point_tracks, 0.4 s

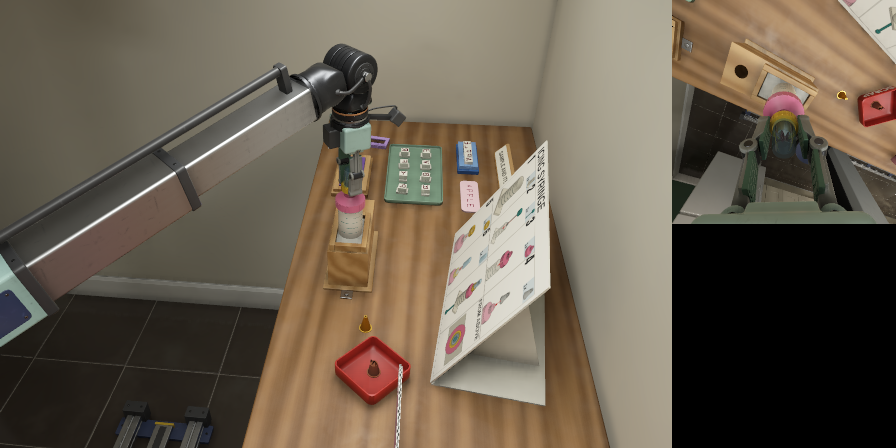R 27 -80 1196, 2 79 61, 40 56 -73, 32. Camera 895, -2 -79 -62
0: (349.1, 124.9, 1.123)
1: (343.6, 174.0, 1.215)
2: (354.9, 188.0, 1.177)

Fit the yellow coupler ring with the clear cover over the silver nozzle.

0: (348.9, 127.1, 1.125)
1: (347.7, 180.0, 1.207)
2: (350.7, 185.6, 1.192)
